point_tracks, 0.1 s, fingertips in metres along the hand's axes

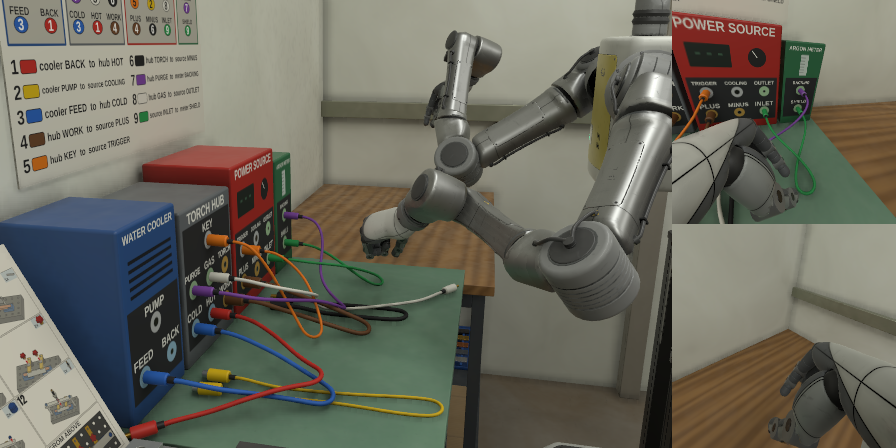R 263 -286 1831, -41 90 13, -21 -23 95, 18, tips 15 27 134, 16 75 136, 7 47 80, -11 43 71. L 103 55 1338, 15 60 78, 98 3 -22, 7, tips 16 -34 134, 17 -67 135, 7 -47 81, -11 -44 71. Base. Camera 507, 0 -96 -27
0: (447.9, 80.3, 1.815)
1: (431.7, 121.0, 1.813)
2: (427.0, 119.8, 1.849)
3 thumb: (0.015, 0.027, 0.134)
4 index: (0.016, 0.075, 0.136)
5 middle: (0.007, 0.047, 0.080)
6 ring: (-0.011, 0.043, 0.071)
10: (379.9, 213.8, 1.244)
11: (392.4, 250.2, 1.335)
12: (379.0, 249.6, 1.341)
13 thumb: (0.016, -0.034, 0.134)
14 index: (0.017, -0.067, 0.135)
15 middle: (0.007, -0.047, 0.081)
16 ring: (-0.011, -0.044, 0.071)
base: (0.000, 0.000, 0.000)

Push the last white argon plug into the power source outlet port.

0: (447.9, 80.3, 1.815)
1: (431.8, 121.0, 1.813)
2: (427.1, 119.8, 1.849)
4 index: (0.016, 0.076, 0.136)
10: (384.6, 214.0, 1.241)
11: (402.4, 251.4, 1.326)
12: (389.3, 250.2, 1.337)
13 thumb: (0.016, -0.033, 0.134)
14 index: (0.017, -0.068, 0.135)
16 ring: (-0.011, -0.043, 0.071)
